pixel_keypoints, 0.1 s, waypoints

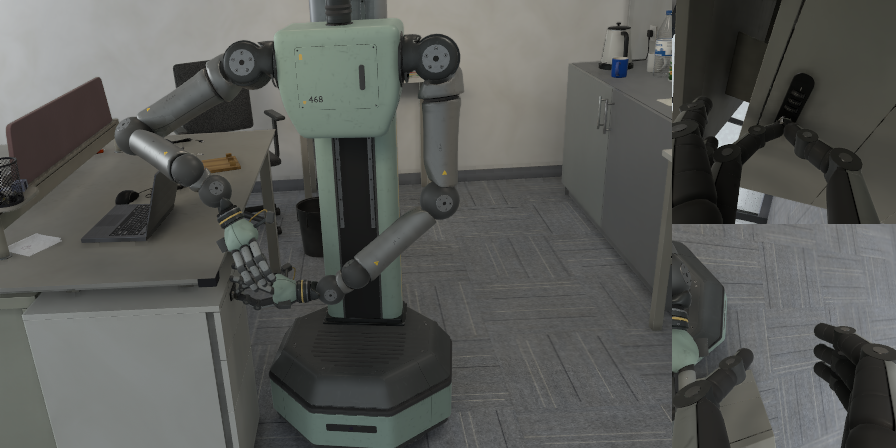R -163 125 1617, 50 86 -1, -9 4 -99, 63, tips 0 -41 145, 23 39 146, 0 39 147, -23 39 146. L -245 182 1799, -100 5 4, 7 76 64, 0, tips 0 9 143, 23 -78 145, 0 -8 145, -23 -79 145. Base. Camera 912, -6 -92 -38

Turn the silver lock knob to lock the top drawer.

R404512500432576498427581502t500500500i500500500m500500500r500501500 L450600500404607499404597502t500482490i500500500m500530481r500500500 B499500500
